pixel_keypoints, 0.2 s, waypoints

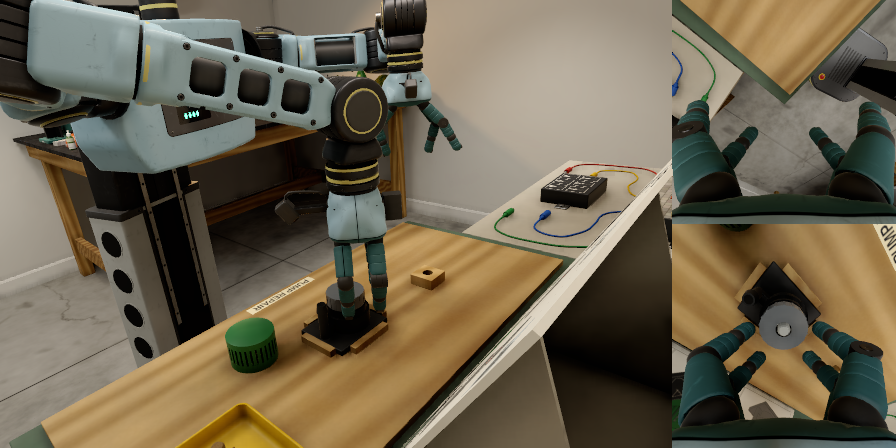R 32 82 558, 10 92 37, -1 -37 93, 59, tips 19 -37 131, 19 37 131, -19 30 131, -19 -30 130. L 130 -134 806, 10 93 37, -99 7 8, 112, tips 19 83 123, 19 -82 123, -19 -39 131, -19 38 131. Base. Camera 346, -10 -92 -37

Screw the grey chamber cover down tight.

R513456521539607533505574506t500502500i500498499m500505501r500495500 L568284500t500500500i500500500m500501500r500500500 B500500500
